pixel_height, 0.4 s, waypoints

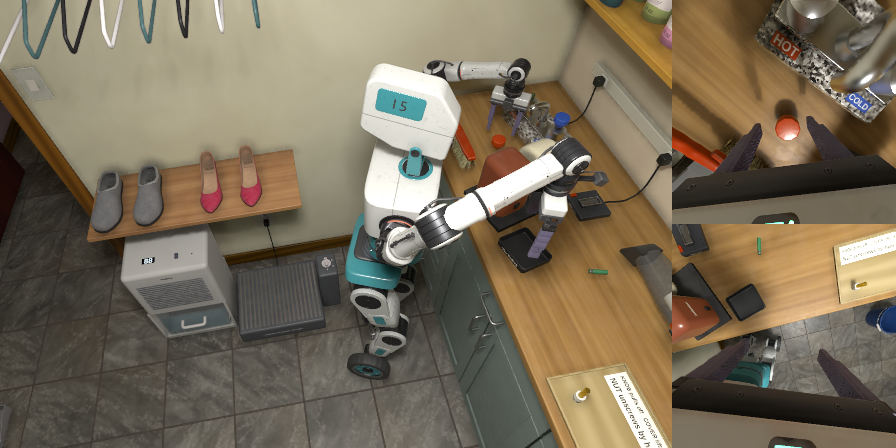R 448 963 682, 0 100 0, -23 0 -97, 128. L 573 1236 1356, 0 100 -1, 89 0 -47, 82. Base. Camera 1310, -4 80 60, 100 5 0

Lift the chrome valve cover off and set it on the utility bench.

R533229347 L511101125501514500500 B500500500
